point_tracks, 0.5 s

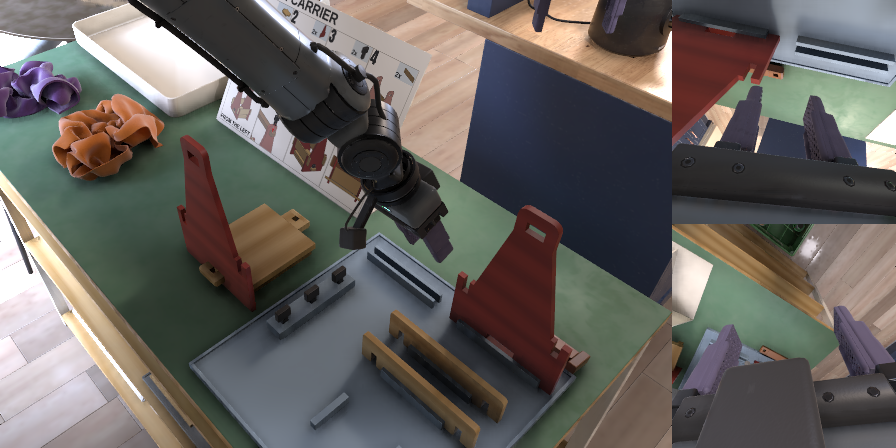R 356 -303 941, 0 71 70, 100 3 -3, 94. L 124 23 845, 42 56 71, -59 -43 68, 42. Base. Camera 1628, 0 -71 -70
0: (596.1, -62.2, 0.857)
1: (534.5, 19.6, 0.943)
2: (611.5, 21.1, 0.939)
10: (395.7, 186.3, 0.759)
11: (411.6, 229.7, 0.866)
12: (443.4, 250.7, 0.824)
base: (0.000, 0.000, 0.000)

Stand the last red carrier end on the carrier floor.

10: (397.1, 176.1, 0.773)
11: (437.6, 226.4, 0.859)
12: (450.6, 252.2, 0.806)
